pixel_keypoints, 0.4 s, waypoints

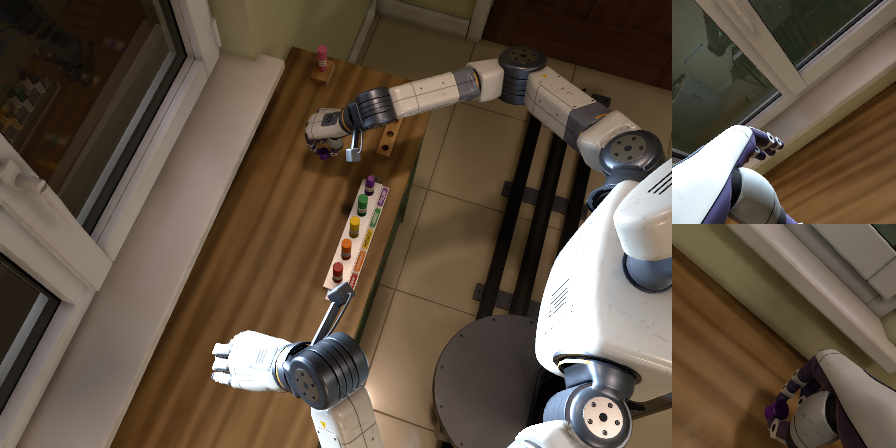R -30 -164 1495, -2 40 92, -97 -25 8, 8, tips 15 29 124, 16 59 126, 7 44 67, -10 40 59, -21 40 53. L -103 205 971, 0 40 92, 94 30 -13, 96, tips 15 12 123, 21 -106 124, 4 -106 125, -13 -107 122, -28 -104 102. Base. Camera 2144, 1 -40 -92

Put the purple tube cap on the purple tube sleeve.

R523367465525410468515408467t501518495i503482494m500500497r500501498l500501498 L421678500 B500500500
